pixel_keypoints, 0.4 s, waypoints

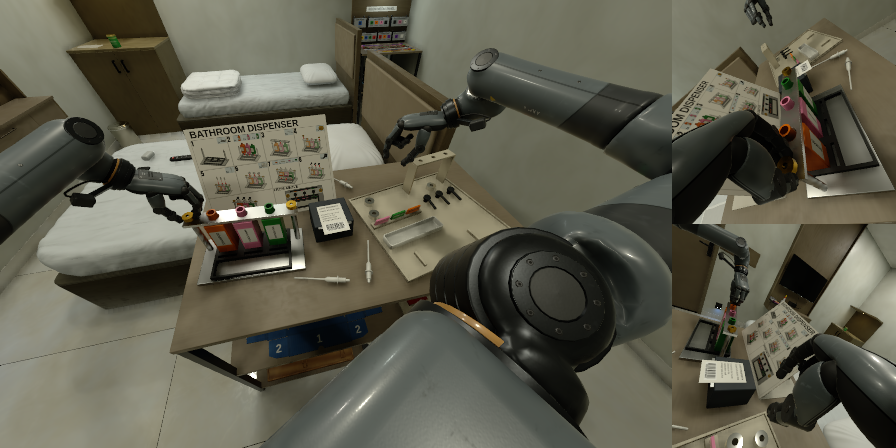R 160 -179 593, -33 67 66, -89 -46 2, 19, tips 17 22 124, 26 72 125, 6 44 75, -13 40 67. L -377 -22 564, 0 67 74, -85 39 -35, 19, tips 17 -29 123, 25 -64 124, 6 -64 124, -14 -43 57. Base. Head -38 48. Camera 563, 0 -67 -74

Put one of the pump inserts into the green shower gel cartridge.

R586330501567404501552392501t500500500i500500500m500501499r500500500 L323425499345486506356483491t501484495i499510497m500508497r500500500 B500500500
